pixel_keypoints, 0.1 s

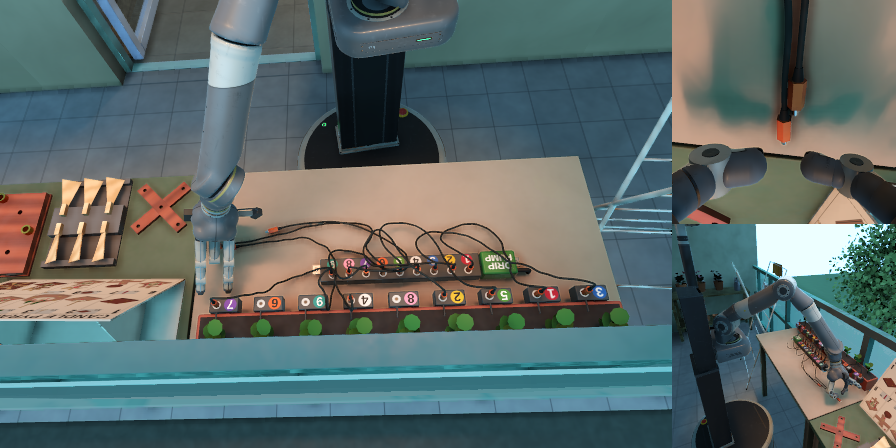R -301 44 1068, -27 46 84, 15 89 -44, 23, tips 0 -24 157, 30 125 157, 0 22 160, -30 125 156. Base. Camera 1009, -7 -41 -91

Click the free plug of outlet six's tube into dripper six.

R380494505378517504378537507t500499501m500500501r500501500 B500500500
